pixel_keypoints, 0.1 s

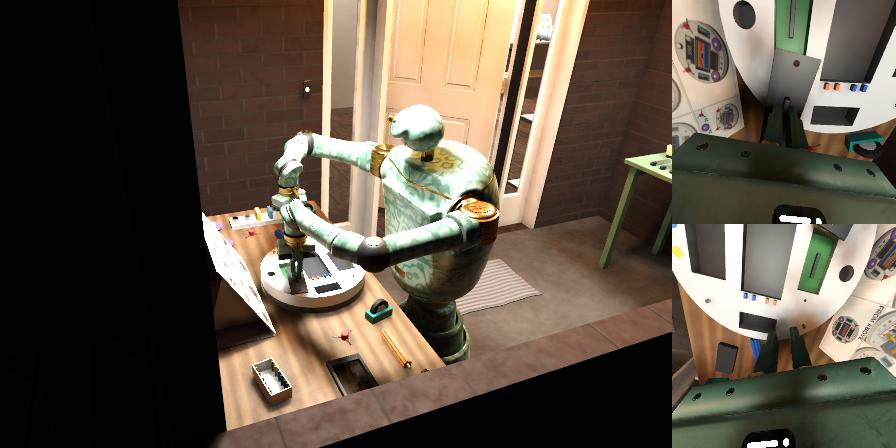R -157 6 1713, -3 87 49, -67 35 -66, 17. L -121 157 1565, -2 87 48, 98 -8 19, 7. Base. Camera 1022, 3 -87 -49

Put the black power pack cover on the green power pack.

R452453500458497502448505498 L459524500462574500456575501 B494457523
